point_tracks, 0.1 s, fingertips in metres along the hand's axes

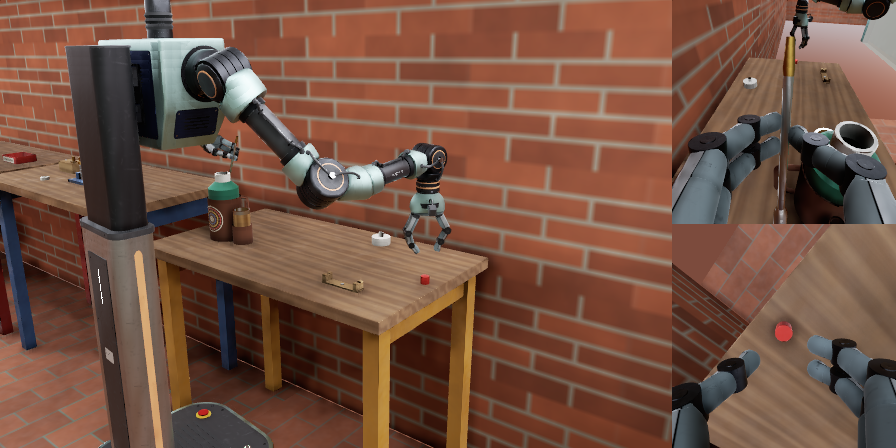R 236 58 1604, 2 96 29, -100 4 -7, 39, tips 0 -29 146, 12 27 146, -12 27 146. L -352 -233 2078, 75 48 -45, -61 24 -76, 3, tips 0 11 145, 12 -9 147, -12 -9 147. Base. Camera 623, -1 -96 -28
0: (426.4, 200.7, 1.570)
1: (436.4, 244.7, 1.607)
2: (414.0, 245.6, 1.602)
3 thumb: (0.000, -0.029, 0.146)
4 index: (0.012, 0.027, 0.146)
5 middle: (-0.012, 0.027, 0.146)
10: (207.9, 139.4, 2.132)
11: (228.7, 154.9, 2.069)
12: (233.7, 153.8, 2.086)
13 thumb: (0.000, 0.011, 0.145)
14 index: (0.012, -0.009, 0.147)
15 middle: (-0.012, -0.009, 0.147)
base: (0.000, 0.000, 0.000)

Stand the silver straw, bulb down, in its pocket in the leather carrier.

0: (426.5, 200.8, 1.570)
1: (436.5, 244.7, 1.607)
2: (414.1, 245.7, 1.603)
3 thumb: (0.000, -0.030, 0.145)
4 index: (0.012, 0.028, 0.146)
5 middle: (-0.012, 0.028, 0.146)
10: (195.9, 147.0, 2.129)
11: (217.1, 157.6, 2.058)
12: (221.6, 156.7, 2.073)
13 thumb: (0.000, 0.001, 0.141)
14 index: (0.012, -0.001, 0.143)
15 middle: (-0.012, 0.000, 0.143)
